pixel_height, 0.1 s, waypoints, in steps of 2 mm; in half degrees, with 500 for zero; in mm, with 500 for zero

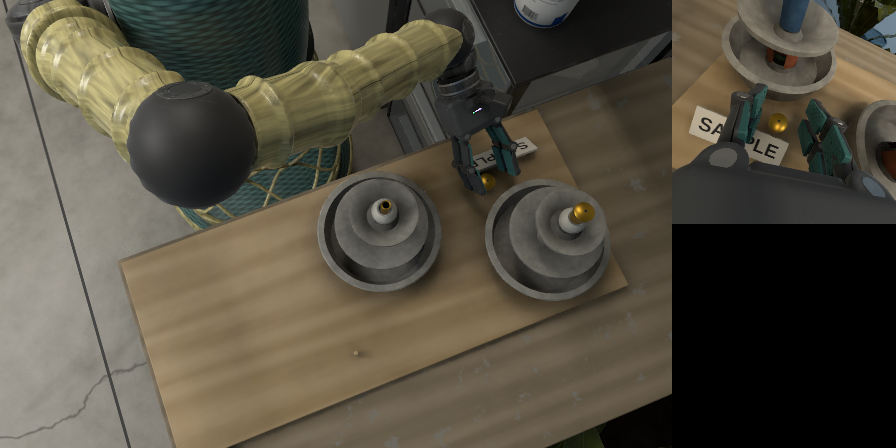R 247 930 339, 40 62 -68, -86 0 -50, 53. Camera 1800, 0 97 26, 100 0 0

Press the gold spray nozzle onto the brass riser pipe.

R490177428500499501500
